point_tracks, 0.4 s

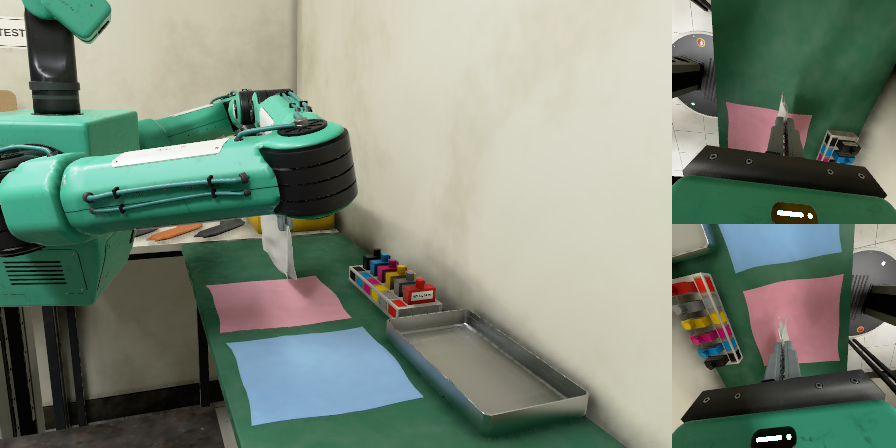R -95 -1 1040, 6 96 28, -94 15 -30, 3. L -157 -43 1218, 5 96 29, 94 -14 30, 3. Base. Camera 428, 2 -97 -25
0: (278.6, 158.6, 1.007)
1: (290.1, 221.4, 1.043)
2: (278.1, 223.2, 1.036)
10: (258.2, 149.0, 1.183)
11: (268.3, 202.8, 1.221)
12: (258.0, 204.2, 1.214)
base: (0.000, 0.000, 0.000)

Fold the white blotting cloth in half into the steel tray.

0: (292.0, 165.2, 0.929)
1: (306.1, 232.3, 0.966)
2: (294.4, 234.6, 0.960)
10: (267.8, 153.9, 1.105)
11: (280.3, 210.8, 1.144)
12: (270.5, 212.6, 1.138)
